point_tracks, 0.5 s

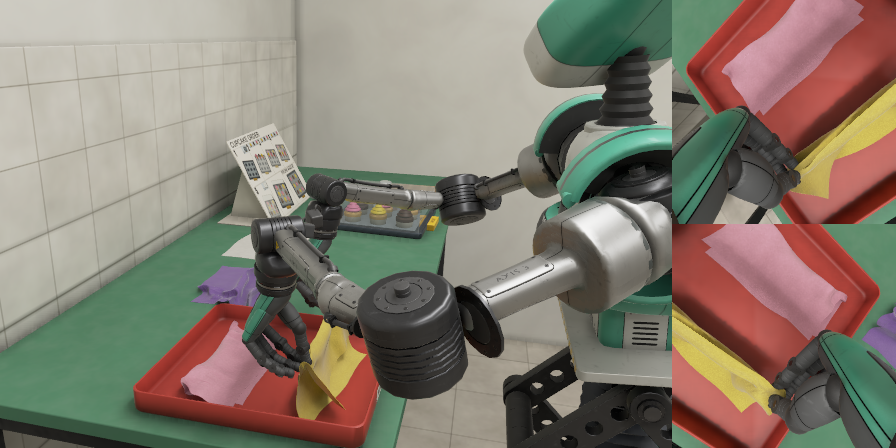R -14 157 1127, 49 86 12, -86 46 24, 0, tips 16 31 123, 21 44 123, 4 43 123, -12 47 122, -28 88 110. L -62 216 942, 50 85 14, 79 -39 -46, 0, tips 17 -31 123, 21 -46 124, 5 -43 123, -12 -47 122, -28 -49 110. Base. Camera 585, 2 -95 -30
0: (295.7, 251.6, 1.113)
1: (332.2, 304.1, 1.125)
2: (323.1, 308.6, 1.130)
3: (0.016, 0.031, 0.123)
4: (0.021, 0.044, 0.123)
5: (0.004, 0.043, 0.123)
6: (-0.012, 0.047, 0.122)
7: (-0.028, 0.088, 0.110)
10: (255.6, 296.9, 0.925)
11: (300.4, 358.8, 0.938)
12: (290.7, 362.4, 0.947)
13: (0.017, -0.031, 0.123)
14: (0.021, -0.046, 0.124)
15: (0.005, -0.043, 0.123)
16: (-0.012, -0.047, 0.122)
17: (-0.028, -0.049, 0.110)
base: (0.000, 0.000, 0.000)

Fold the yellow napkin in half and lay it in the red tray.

0: (294.4, 252.2, 1.115)
1: (330.7, 304.7, 1.127)
2: (321.6, 309.2, 1.132)
3: (0.020, 0.062, 0.109)
4: (0.018, 0.027, 0.114)
5: (0.005, 0.036, 0.119)
6: (-0.013, 0.047, 0.122)
7: (-0.027, 0.088, 0.110)
10: (254.4, 297.6, 0.926)
11: (299.0, 359.5, 0.939)
12: (289.3, 363.1, 0.948)
13: (0.019, -0.067, 0.106)
14: (0.018, -0.027, 0.114)
15: (0.005, -0.036, 0.119)
